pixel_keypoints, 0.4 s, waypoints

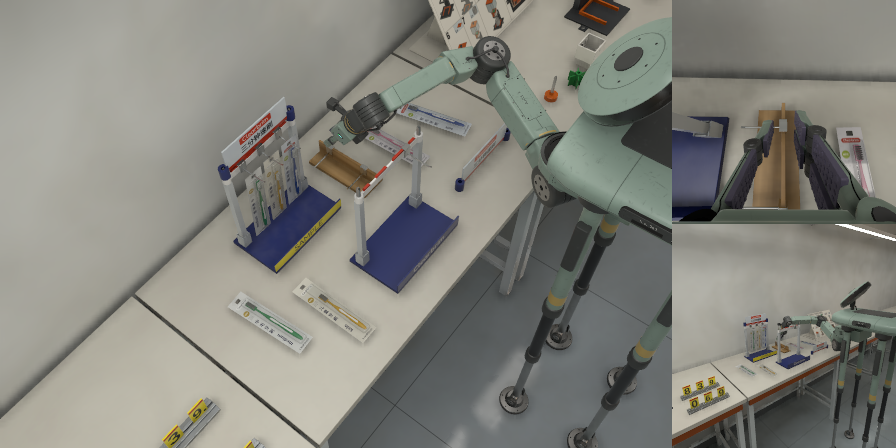R -6 -232 1975, -37 15 92, 64 -68 37, 26. Base. Camera 1611, -6 -56 -83

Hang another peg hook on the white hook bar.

R512366522489391521500376521 B500500500
